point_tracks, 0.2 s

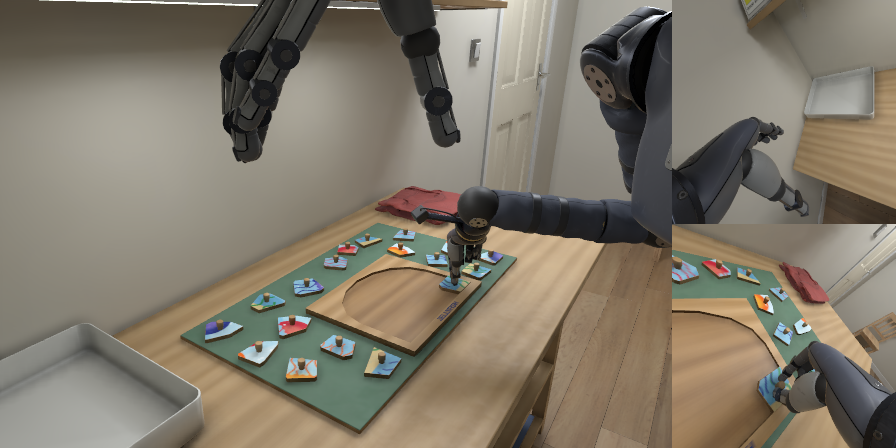R 251 110 1069, 1 93 37, 11 -37 92, 2, tips 15 35 125, 16 60 126, 6 44 67, -10 41 59, -22 41 54. L 8 -56 302, 1 93 37, 99 -5 10, 96, tips 15 12 123, 21 -106 124, 4 -106 125, -13 -107 122, -28 -104 102. Base. Camera 543, -1 -93 -37
0: (458.3, 222.5, 1.024)
1: (454.0, 277.3, 1.059)
2: (452.9, 272.6, 1.079)
3: (0.015, 0.035, 0.125)
4: (0.016, 0.060, 0.126)
5: (0.006, 0.044, 0.067)
6: (-0.010, 0.041, 0.059)
7: (-0.022, 0.041, 0.054)
10: (349.2, -104.8, 0.257)
11: (442.8, 126.7, 0.308)
12: (251.0, 132.7, 0.296)
13: (0.015, 0.012, 0.123)
14: (0.021, -0.106, 0.124)
15: (0.004, -0.106, 0.125)
16: (-0.013, -0.107, 0.122)
17: (-0.028, -0.104, 0.102)
base: (0.000, 0.000, 0.000)

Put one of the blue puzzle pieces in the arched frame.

0: (458.2, 222.4, 1.024)
1: (453.8, 277.6, 1.057)
2: (452.7, 272.2, 1.080)
3: (0.015, 0.033, 0.124)
4: (0.016, 0.062, 0.125)
5: (0.006, 0.044, 0.066)
6: (-0.010, 0.040, 0.060)
7: (-0.021, 0.040, 0.054)
10: (348.6, -104.7, 0.257)
11: (442.3, 126.7, 0.308)
12: (250.5, 132.8, 0.296)
